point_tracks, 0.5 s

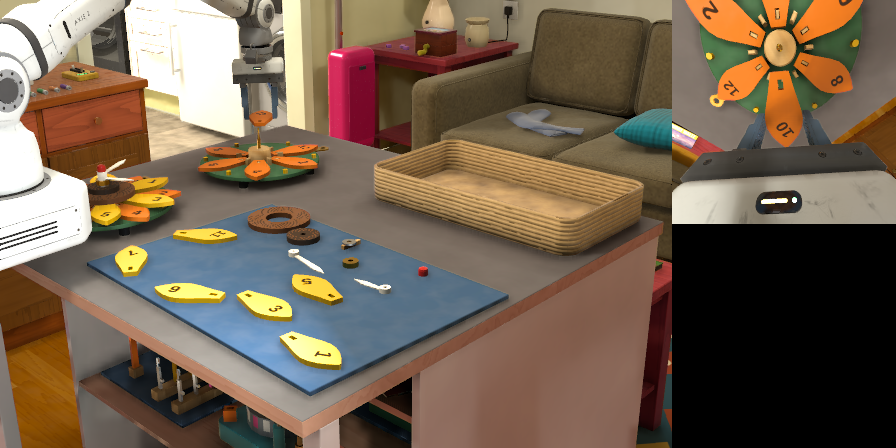R -169 -249 2090, 3 93 36, -100 4 -2, 52. Base. Camera 625, -2 -93 -36
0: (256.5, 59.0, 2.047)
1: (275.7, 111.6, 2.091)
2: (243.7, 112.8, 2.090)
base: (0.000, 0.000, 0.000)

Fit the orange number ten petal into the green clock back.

0: (257.1, 79.9, 2.067)
1: (274.0, 131.7, 2.110)
2: (246.6, 132.6, 2.110)
